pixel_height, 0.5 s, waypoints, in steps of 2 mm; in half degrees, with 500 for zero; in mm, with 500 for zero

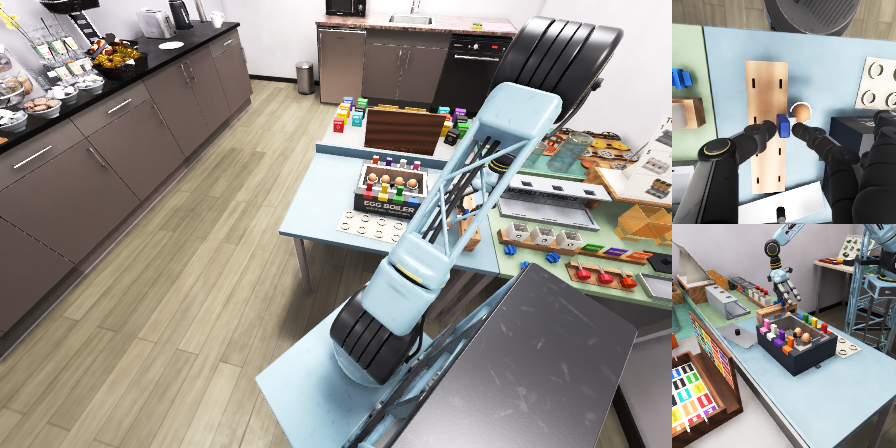R 506 687 642, -15 98 -10, -96 -12 25, 20, tips 0 -22 176, 30 117 163, 0 21 178, -30 120 161. Camera 1583, 0 77 64, 100 0 0

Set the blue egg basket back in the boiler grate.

R467210444500498499501t500500500i500507494m500500500r500504496
